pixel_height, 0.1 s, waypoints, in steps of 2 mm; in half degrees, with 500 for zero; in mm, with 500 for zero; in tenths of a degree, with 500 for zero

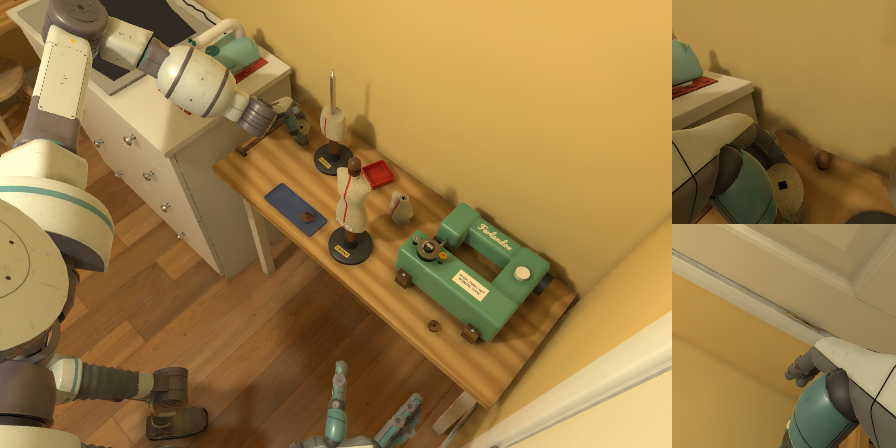R 74 908 219, 41 -12 90, 91 -1 -41, 119, tips 21 -14 152, 30 130 154, 6 130 155. L -105 1136 1039, 43 90 6, 14 -1 -99, 51, tips 21 -21 153, 34 -93 154, 9 -92 154. Base. Camera 1930, 0 85 53, 100 0 0

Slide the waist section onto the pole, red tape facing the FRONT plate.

Rt500500500 L300126403500500500485t501484498i499509499m500509498 B500500500
